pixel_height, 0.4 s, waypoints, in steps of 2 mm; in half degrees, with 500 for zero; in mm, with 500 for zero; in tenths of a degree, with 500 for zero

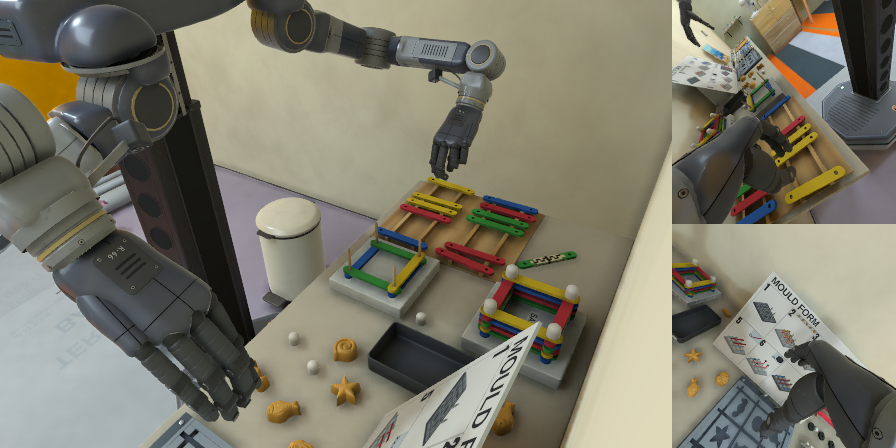R -153 344 280, 0 100 0, 90 0 -43, 96, tips 15 -12 123, 21 106 124, 4 106 125, -13 107 122, -28 104 102. L 204 537 928, 0 100 0, 63 0 78, 20, tips 15 -29 124, 24 -64 126, 6 -64 125, -10 -41 66, -22 -39 59. Base. Camera 1397, -4 58 81, 100 7 0

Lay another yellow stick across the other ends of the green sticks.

R192360527500500500500 L447176410501501500500t500500500i500500500m500500500r500500500l500500500
